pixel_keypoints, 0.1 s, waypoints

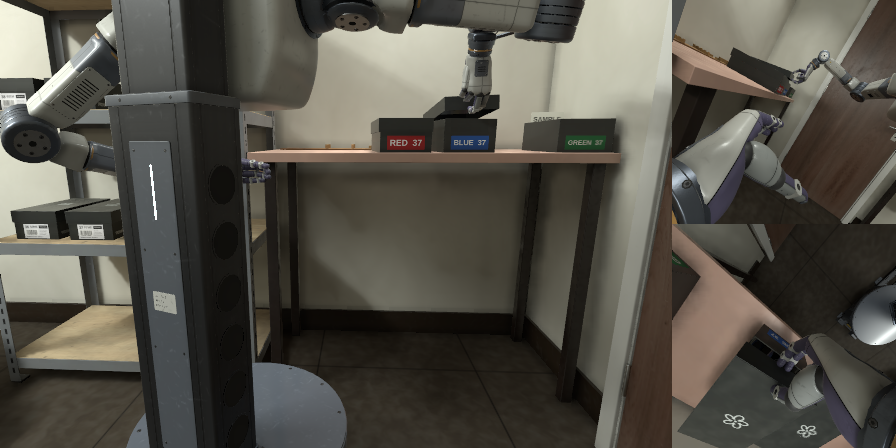R 394 -357 1102, 2 29 96, 4 96 -29, 29, tips 16 26 124, 23 69 125, 7 70 125, -10 43 56, -22 42 51. L -226 -122 982, 74 36 -56, -67 47 -58, 96, tips 15 12 123, 21 -106 124, 4 -106 125, -13 -107 122, -28 -104 102. Base. Camera 854, 0 -98 -21

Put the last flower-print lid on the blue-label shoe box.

R651279499635310498636326502t506542480i498476492m499479491r500499500l501499500 L385409500
